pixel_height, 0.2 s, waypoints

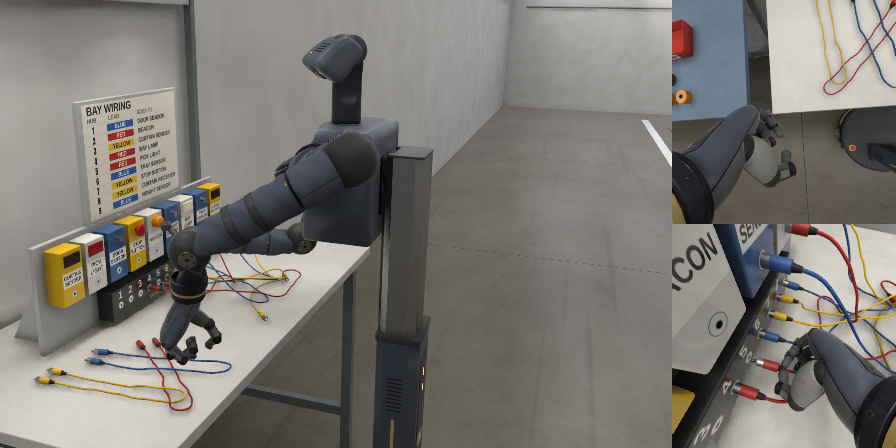R -461 767 1845, -52 85 -5, 33 26 91, 0, tips 17 35 106, 19 53 108, 7 44 66, -10 42 58, -21 41 53. L -232 594 1116, 51 84 20, 84 -53 10, 11, tips 17 -29 107, 18 -65 107, 7 -44 74, -10 -41 66, -21 -39 59. Base. Camera 803, 1 29 96, 100 -2 0

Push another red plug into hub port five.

R173288037500500500500t500503498i500497498m500500500r500500499l500501500 L203354209500500500499t499499499i500499499m500500500r500500500l500500500 B500500500
